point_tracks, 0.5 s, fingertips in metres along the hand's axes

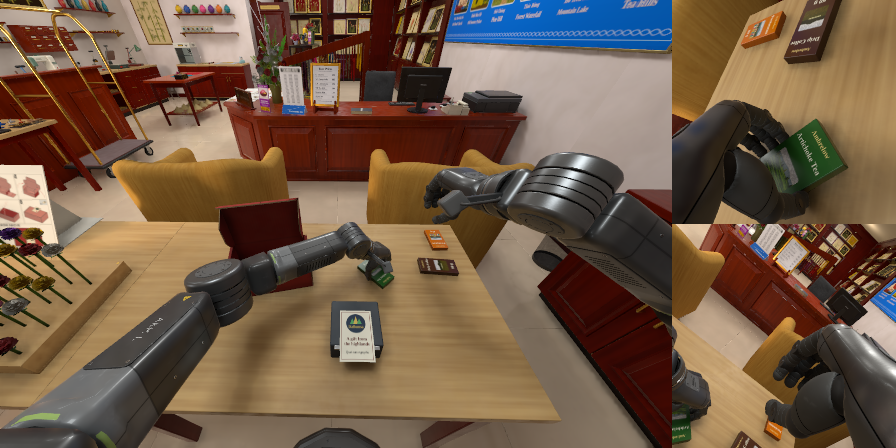R 202 -27 459, -5 47 88, -13 -88 46, 21, tips 15 29 124, 21 65 125, 4 65 125, -12 66 122, -28 68 109. L 130 153 727, 0 76 65, -76 42 -50, 53, tips 16 -14 124, 21 -81 125, 4 -81 125, -13 -81 122, -27 -78 109. Base. Head 2 38. Camera 1400, 0 -77 -64
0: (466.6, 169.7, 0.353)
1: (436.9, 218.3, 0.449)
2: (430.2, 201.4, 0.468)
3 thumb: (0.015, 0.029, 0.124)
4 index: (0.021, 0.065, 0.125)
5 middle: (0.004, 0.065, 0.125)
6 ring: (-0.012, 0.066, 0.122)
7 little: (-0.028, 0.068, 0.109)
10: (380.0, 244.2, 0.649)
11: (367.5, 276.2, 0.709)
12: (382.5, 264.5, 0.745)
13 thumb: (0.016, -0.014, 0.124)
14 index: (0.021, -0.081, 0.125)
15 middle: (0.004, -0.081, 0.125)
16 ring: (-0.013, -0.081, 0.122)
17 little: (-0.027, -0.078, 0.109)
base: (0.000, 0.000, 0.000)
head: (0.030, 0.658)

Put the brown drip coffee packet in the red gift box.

0: (466.6, 169.7, 0.353)
1: (437.0, 218.4, 0.449)
2: (430.2, 201.4, 0.468)
4 index: (0.021, 0.064, 0.126)
10: (382.1, 226.7, 0.605)
11: (370.3, 261.2, 0.668)
12: (382.9, 251.7, 0.697)
13 thumb: (0.016, -0.034, 0.121)
14 index: (0.021, -0.069, 0.125)
15 middle: (0.004, -0.073, 0.124)
16 ring: (-0.013, -0.077, 0.121)
17 little: (-0.027, -0.076, 0.109)
